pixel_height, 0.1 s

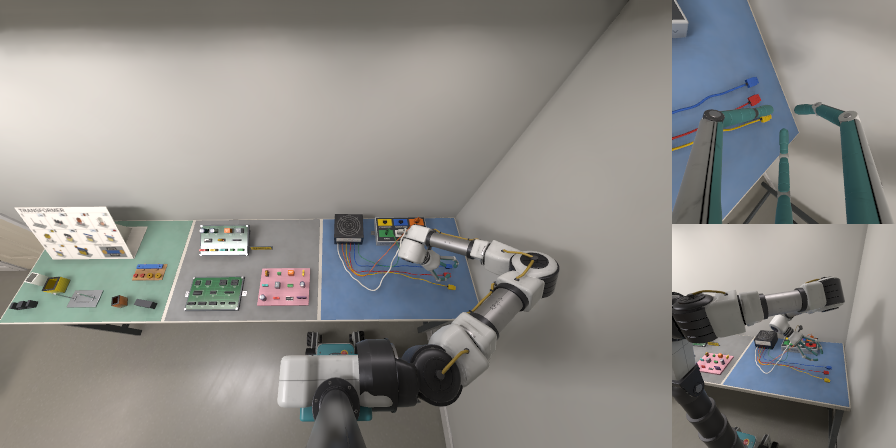R 490 1039 364, 75 66 0, 42 -47 -78, 38, tips 0 -25 199, 22 12 200, -22 13 199. Base. Camera 1200, 0 87 49, 100 1 0

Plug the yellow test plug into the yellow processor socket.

R449275121506518492500t500500500i500500500m500500500 B500500500
